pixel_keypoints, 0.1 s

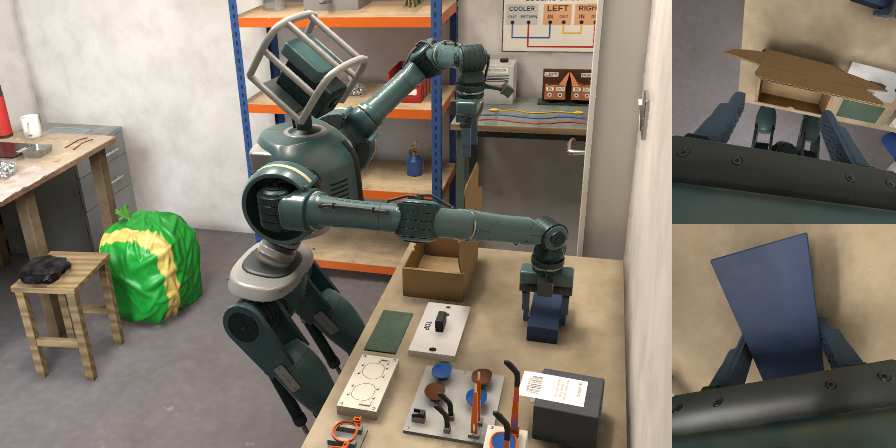R 466 207 1698, 7 90 42, 94 8 -32, 68. L 319 -187 1814, 6 91 42, -31 41 -86, 84. Base. Camera 940, -6 -91 -42

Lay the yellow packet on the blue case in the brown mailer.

R709562499688630498725636499 L635311501630394501638374500 B500500500
